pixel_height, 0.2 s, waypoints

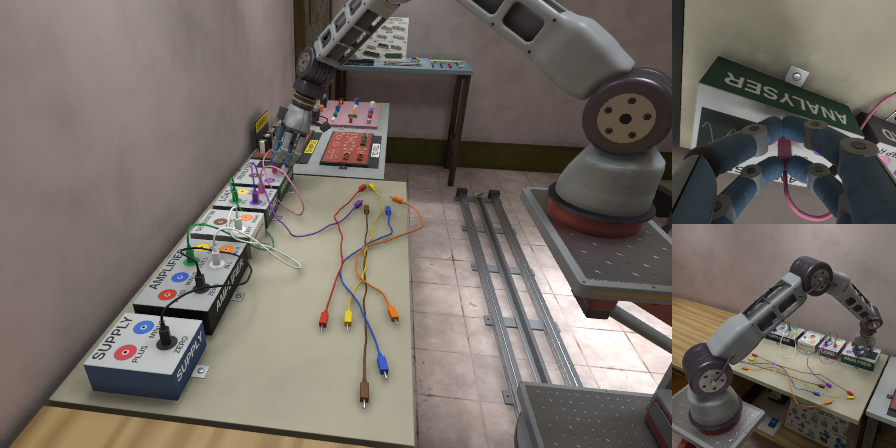R -136 429 1089, -37 92 -13, 31 -1 -95, 0, tips 18 -6 145, 18 5 145, -18 9 146, -18 -8 146. Base. Camera 514, 1 49 87, 100 -2 0

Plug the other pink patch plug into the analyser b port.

R281159086501499499519t500489501i500513501m500511501r500488501 B500500500
